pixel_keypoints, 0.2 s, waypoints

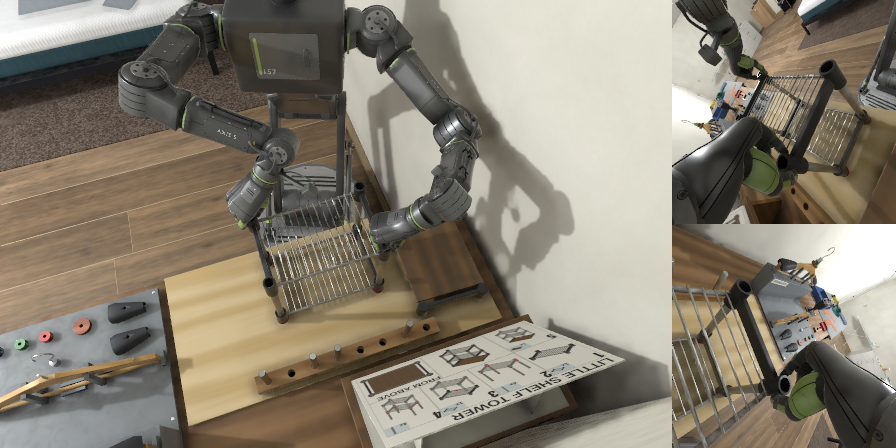R -199 -11 1077, -16 32 93, -65 67 -34, 13, tips 15 27 124, 15 65 126, 6 45 63, -10 43 56, -22 42 51. L 111 49 1040, -2 63 78, 98 15 -10, 13, tips 15 -26 125, 15 -64 125, 6 -45 63, -10 -43 56, -22 -42 51. Base. Camera 1208, -1 -47 -88

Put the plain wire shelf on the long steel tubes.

R415464501418487499412496503t501515496i503482494m500500501r501500500l500500500 L553479503552532504543530502t502482495i502515495m500500500r500501501l501501501 B500500500
